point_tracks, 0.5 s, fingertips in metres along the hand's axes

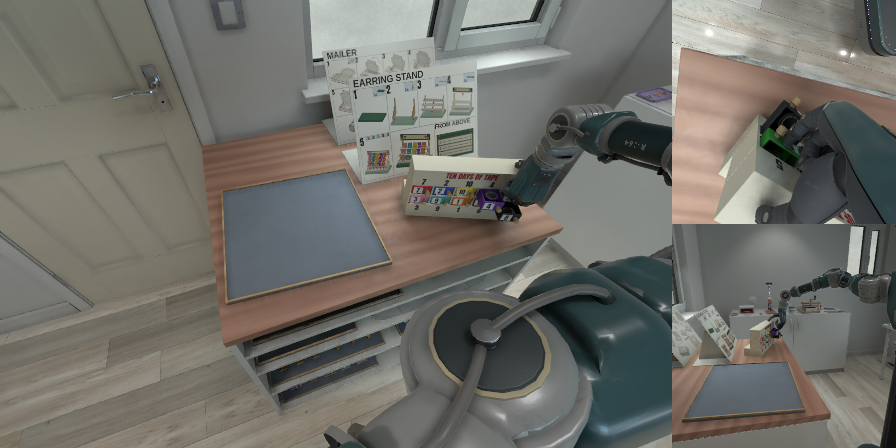R 439 -99 720, 6 -17 98, -5 98 18, 45, tips 14 5 124, 15 86 125, 6 44 75, -10 40 66, -21 39 60. Base. Head -50 48. Camera 1422, 0 -67 -74
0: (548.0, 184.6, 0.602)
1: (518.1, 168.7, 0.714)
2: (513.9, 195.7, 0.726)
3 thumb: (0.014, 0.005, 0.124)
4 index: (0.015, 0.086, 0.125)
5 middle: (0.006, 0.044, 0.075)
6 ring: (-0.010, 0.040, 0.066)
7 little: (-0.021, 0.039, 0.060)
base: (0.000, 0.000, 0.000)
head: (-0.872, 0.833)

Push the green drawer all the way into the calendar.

0: (546.6, 186.2, 0.606)
1: (516.7, 172.8, 0.719)
2: (513.5, 192.8, 0.728)
3 thumb: (0.017, 0.031, 0.122)
4 index: (0.015, 0.079, 0.125)
6 ring: (-0.011, 0.040, 0.066)
